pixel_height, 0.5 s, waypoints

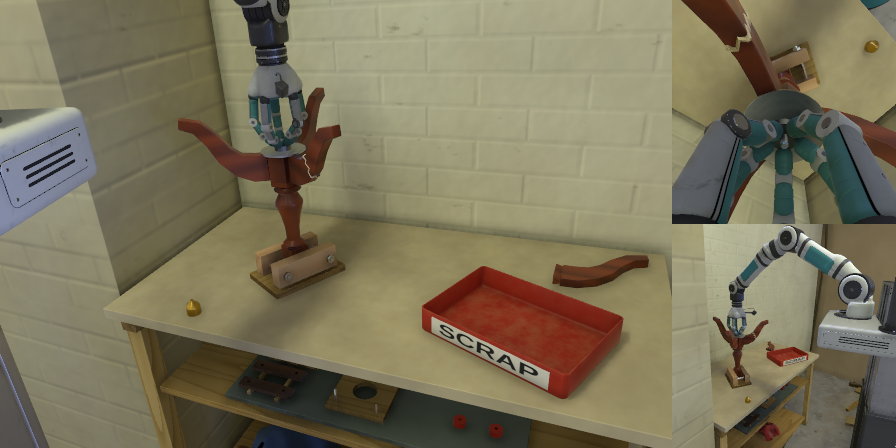R -133 312 1083, 0 100 0, -76 0 65, 17, tips 0 -16 144, 17 -6 145, 11 14 145, -10 13 145, -16 -7 145. Base. Camera 626, -3 42 90, 100 8 0

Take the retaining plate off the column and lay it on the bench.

R279127336500499500485t500511493i478508486m486483486r513482486l520508486
